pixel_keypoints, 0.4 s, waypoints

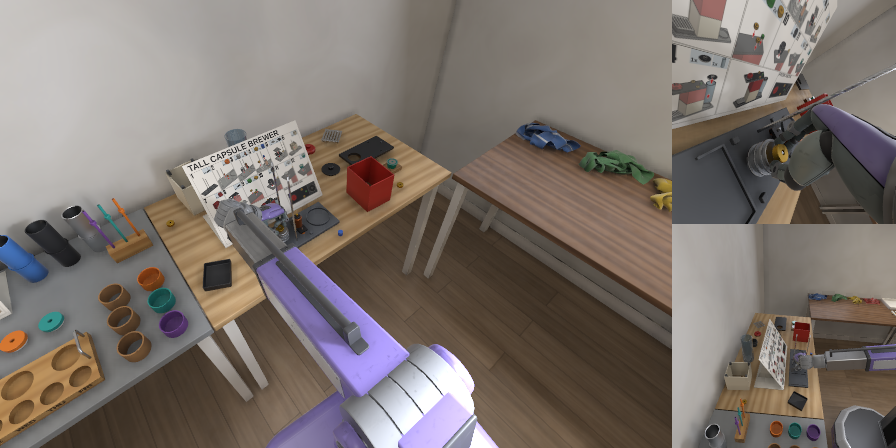R -192 11 1082, 30 63 72, 45 -76 47, 21, tips 14 28 122, 24 63 123, 6 65 123, -9 31 76, -18 32 67. Base. Camera 894, 0 -66 -75

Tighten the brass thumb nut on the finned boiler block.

R426467503440508504445500496t504528488i498485495m499485493r500498494l502500494 B500500500
